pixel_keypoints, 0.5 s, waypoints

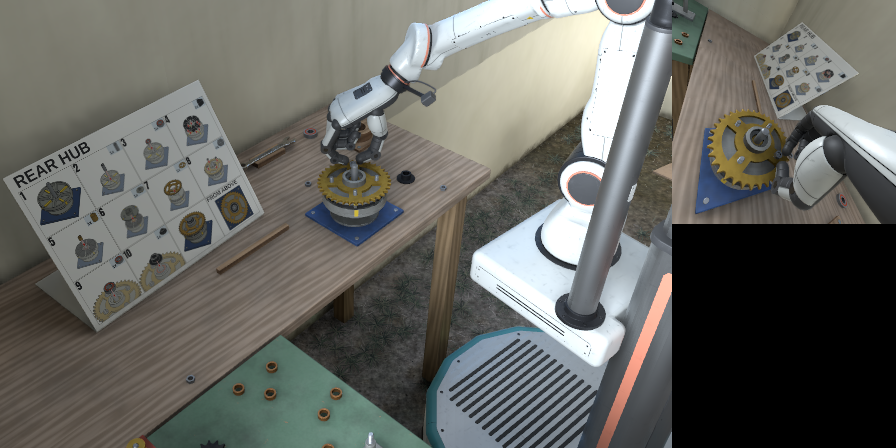R 35 -131 1515, -5 78 63, -98 6 -16, 2, tips 24 50 155, 25 84 157, 9 62 105, -14 57 94, -30 56 85. Base. Camera 957, -1 -77 -64

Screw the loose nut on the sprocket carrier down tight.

R521346486521419487514419487t500500499i500499500m500500500r500500500l500500500
